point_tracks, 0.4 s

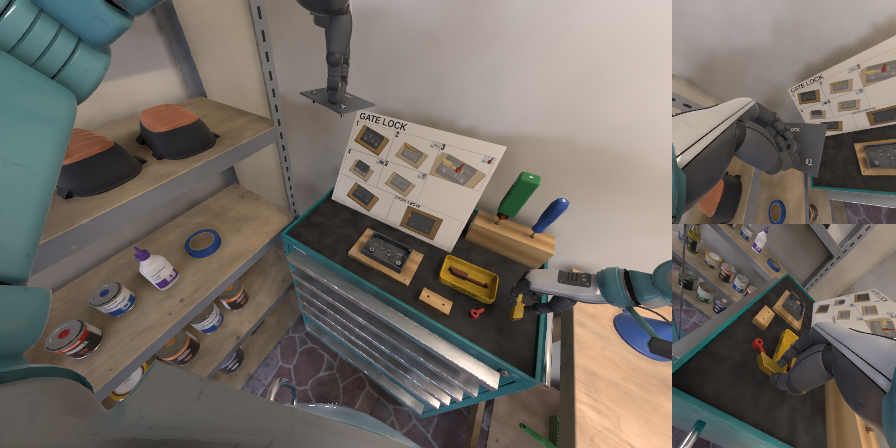R 397 173 493, -4 67 74, -78 -49 40, 2, tips 15 34 124, 17 60 125, 6 44 63. L 0 -211 363, 0 68 73, -8 73 -68, 18, tips 15 -29 124, 24 -62 125, 6 -61 125. Base. Camera 542, 0 -69 -73
0: (564.0, 276.1, 0.404)
1: (526.1, 307.2, 0.489)
2: (514.6, 300.6, 0.497)
3: (0.015, 0.034, 0.124)
4: (0.017, 0.060, 0.125)
5: (0.006, 0.044, 0.063)
10: (334.6, -22.7, 0.275)
11: (333.7, 92.8, 0.350)
12: (335.7, 84.9, 0.376)
13: (0.015, -0.029, 0.124)
14: (0.024, -0.062, 0.125)
15: (0.006, -0.061, 0.125)
base: (0.000, 0.000, 0.000)

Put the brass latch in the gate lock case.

0: (519.4, 255.3, 0.427)
1: (489.6, 288.5, 0.511)
2: (481.6, 281.5, 0.522)
3: (0.017, 0.052, 0.118)
4: (0.019, 0.042, 0.118)
10: (334.4, -23.7, 0.275)
11: (334.0, 90.6, 0.354)
12: (335.2, 85.8, 0.370)
13: (0.015, -0.044, 0.120)
14: (0.024, -0.056, 0.123)
15: (0.006, -0.051, 0.120)
